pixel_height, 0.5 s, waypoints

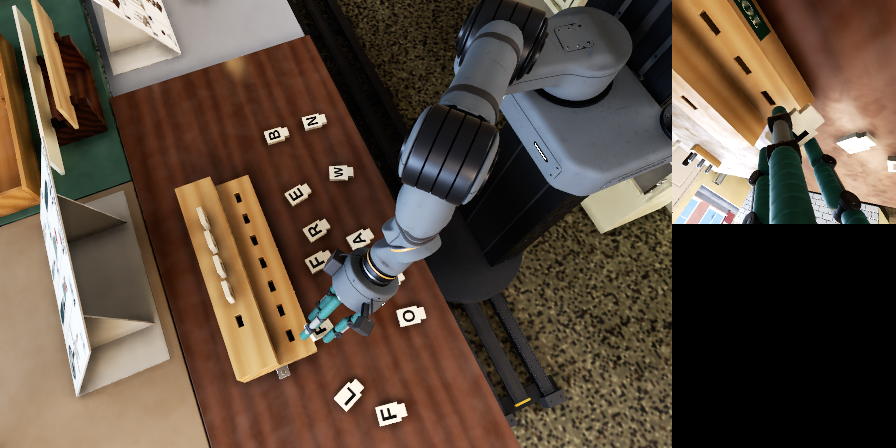R -29 908 150, -51 79 -35, 65 62 44, 42. Base. Camera 1013, 1 93 37, 100 -1 0

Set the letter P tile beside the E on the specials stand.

R262319150476514553494
